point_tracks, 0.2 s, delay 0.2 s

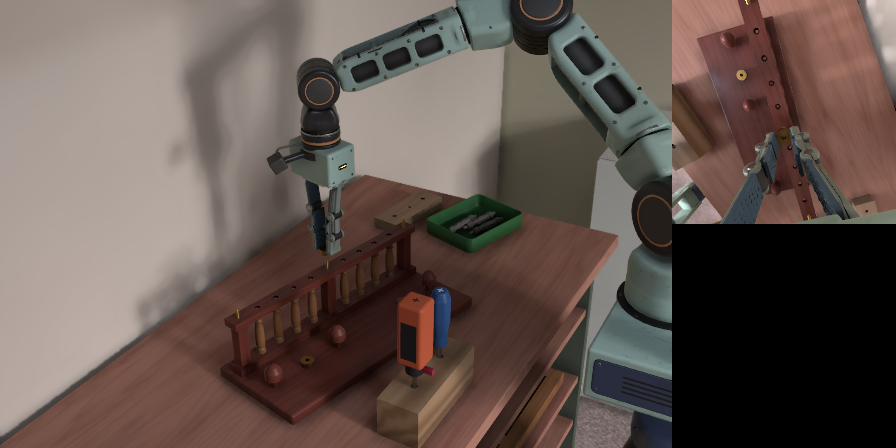R -17 26 1522, 4 87 49, -70 -32 63, 21. Base. Camera 938, -4 -88 -48
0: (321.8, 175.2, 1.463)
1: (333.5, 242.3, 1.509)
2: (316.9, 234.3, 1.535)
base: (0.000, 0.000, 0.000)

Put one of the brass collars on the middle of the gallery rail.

0: (322.1, 182.7, 1.471)
1: (331.7, 248.3, 1.519)
2: (319.2, 242.2, 1.539)
